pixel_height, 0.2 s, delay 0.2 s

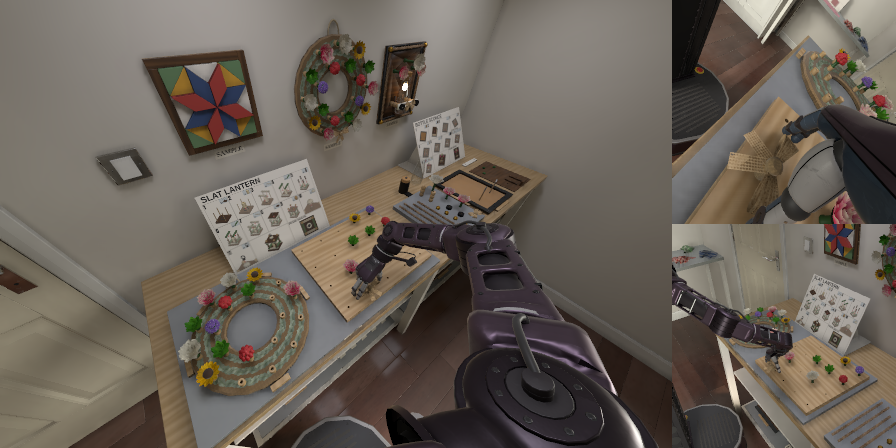R 102 653 384, 0 100 0, -80 0 -60, 81, tips 12 -11 103, 20 89 104, 5 89 105, -8 33 55, -18 33 50. Base. Head -26 44. Camera 711, 0 70 72, 100 0 0

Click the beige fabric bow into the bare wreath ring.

R367286056500500500492t500510502i500495501m500495500r500500500l500500500 B500500500 E500500
